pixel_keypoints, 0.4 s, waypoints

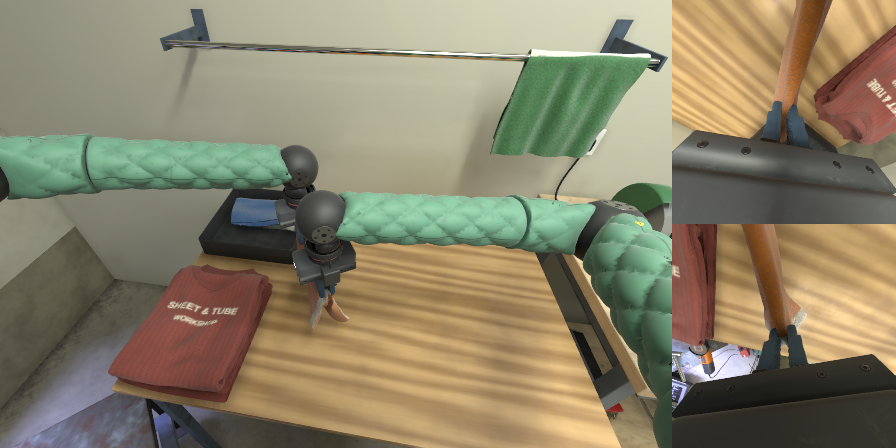R -21 138 646, 1 71 70, 94 -24 24, 12. L -78 35 763, 1 71 70, -94 25 -24, 9. Base. Head 0 41. Camera 1531, 0 -75 -66

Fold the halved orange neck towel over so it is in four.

R473511555472569550482560553 L436449525439507524448501526 B500500500 E501500
